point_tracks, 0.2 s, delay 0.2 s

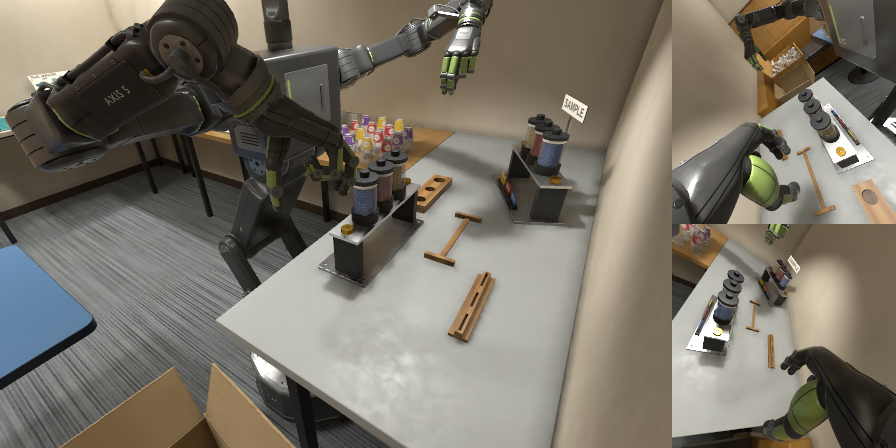R -34 -43 469, 5 85 52, 89 -28 37, 77, tips 15 1 124, 24 92 125, 6 93 126, -10 40 66, -21 39 59. L 298 -356 893, 4 86 50, 48 -46 75, 41, tips 15 -19 124, 24 -74 125, 7 -75 125, -10 -40 66, -21 -40 60. Base. Camera 573, -6 -85 -53
0: (301.0, 100.0, 0.406)
1: (276.1, 200.3, 0.451)
2: (341.0, 183.0, 0.486)
3: (0.015, 0.001, 0.124)
4: (0.024, 0.092, 0.125)
5: (0.006, 0.093, 0.126)
6: (-0.010, 0.040, 0.066)
7: (-0.021, 0.039, 0.059)
10: (456.4, 33.3, 0.832)
11: (452.5, 84.2, 0.915)
12: (447.0, 87.9, 0.870)
13: (0.015, -0.019, 0.124)
14: (0.024, -0.074, 0.125)
15: (0.007, -0.075, 0.125)
16: (-0.010, -0.040, 0.066)
17: (-0.021, -0.040, 0.060)
base: (0.000, 0.000, 0.000)

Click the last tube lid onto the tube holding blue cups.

0: (301.1, 99.7, 0.406)
1: (276.3, 200.0, 0.451)
2: (341.0, 182.8, 0.486)
4: (0.024, 0.093, 0.125)
5: (0.006, 0.093, 0.125)
10: (465.7, 28.5, 0.848)
11: (459.9, 78.7, 0.933)
12: (457.6, 82.4, 0.886)
14: (0.023, -0.074, 0.125)
15: (0.007, -0.075, 0.126)
17: (-0.022, -0.040, 0.059)
